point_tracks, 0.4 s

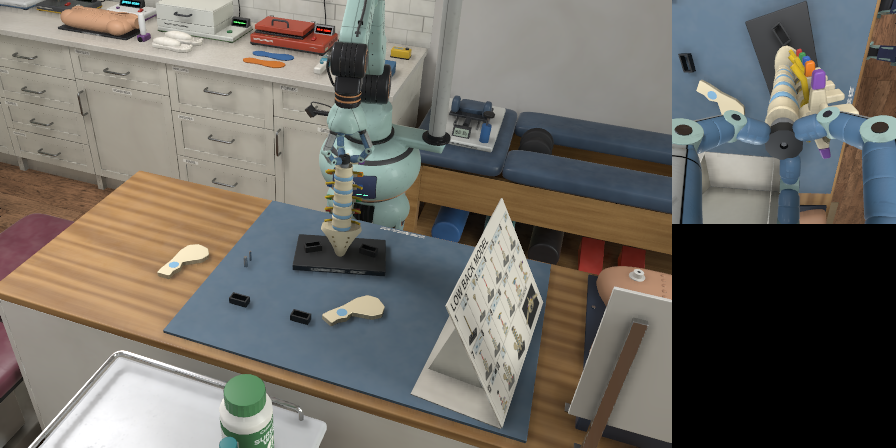R 22 -149 1526, -3 83 56, 76 -34 55, 24, tips 0 -21 131, 19 6 132, -13 14 131. Base. Camera 1054, 3 -82 -57
0: (346.1, 114.4, 1.459)
1: (337.2, 163.4, 1.514)
2: (351.0, 158.2, 1.538)
3: (0.000, -0.021, 0.131)
4: (0.019, 0.006, 0.132)
5: (-0.013, 0.014, 0.131)
base: (0.000, 0.000, 0.000)

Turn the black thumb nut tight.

0: (345.8, 113.7, 1.458)
1: (337.9, 160.3, 1.523)
2: (349.5, 159.8, 1.527)
3: (0.000, -0.010, 0.125)
4: (-0.002, 0.004, 0.120)
5: (-0.003, -0.003, 0.120)
